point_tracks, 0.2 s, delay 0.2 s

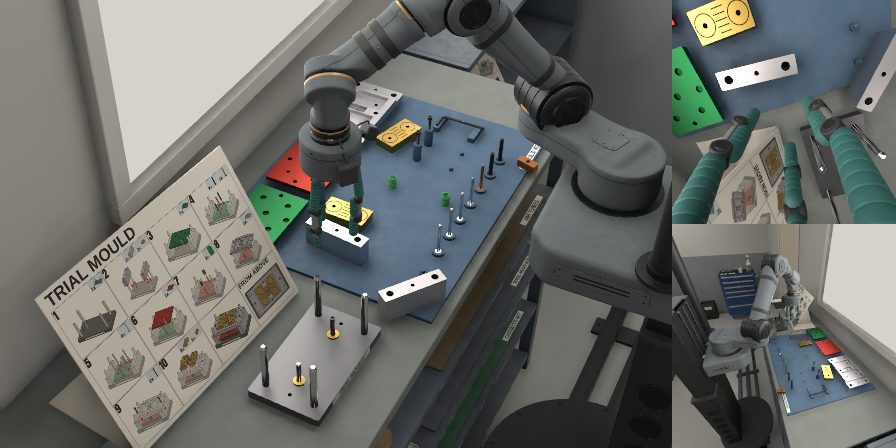R -9 5 1790, 0 75 67, 100 5 -6, 61. Base. Camera 1331, -1 -74 -67
0: (329.6, 171.1, 1.710)
1: (306.4, 224.7, 1.792)
2: (353.6, 226.9, 1.788)
base: (0.000, 0.000, 0.000)

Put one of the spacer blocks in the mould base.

0: (329.4, 157.4, 1.787)
1: (307.2, 209.1, 1.870)
2: (352.5, 211.0, 1.866)
